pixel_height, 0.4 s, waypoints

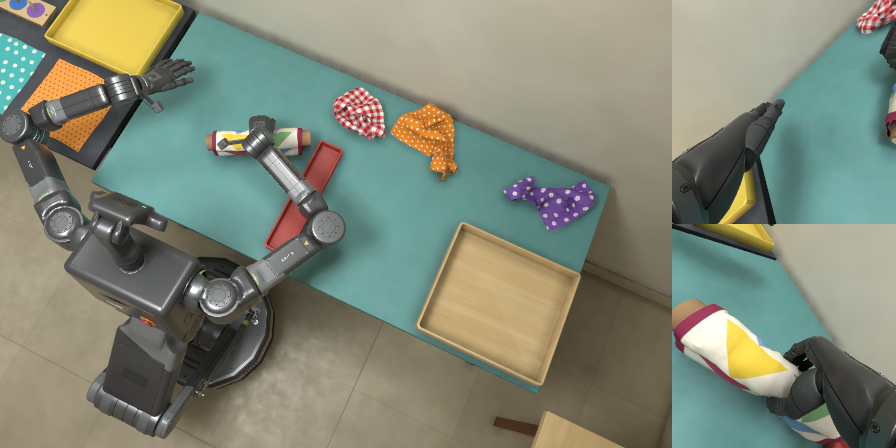R -224 1564 729, 1 100 0, -10 0 100, 49, tips 16 12 125, 21 76 125, 4 76 126, -13 75 121, -28 72 109. L -486 1495 845, 4 100 7, -57 9 -82, 29, tips 56 -104 74, 27 -143 97, 4 -153 102, -18 -145 98, -40 -122 85. Base. Camera 1626, 1 96 28, 100 -1 0

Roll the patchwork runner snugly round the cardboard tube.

R257135079500500500485t500521497i500491498m500494498r500498500l500500500 L172093131500500500501t499500500i500500500m500500500r500501501l500500501 B500500500
